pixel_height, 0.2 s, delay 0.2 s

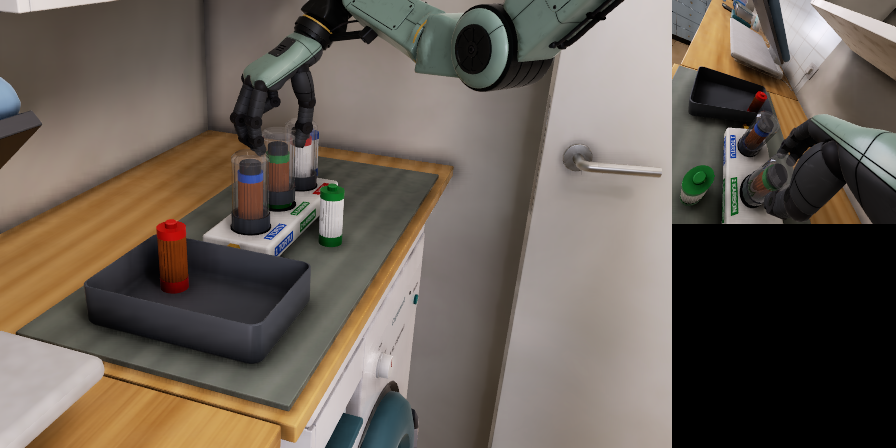R -80 315 1035, 0 100 0, -86 0 -51, 53, tips 21 18 149, 31 91 151, 8 91 150, -13 51 67. Camera 474, 2 41 91, 100 -4 0

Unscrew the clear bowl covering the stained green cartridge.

R277138158500561500511t499497500i499507499m500507500r500498509
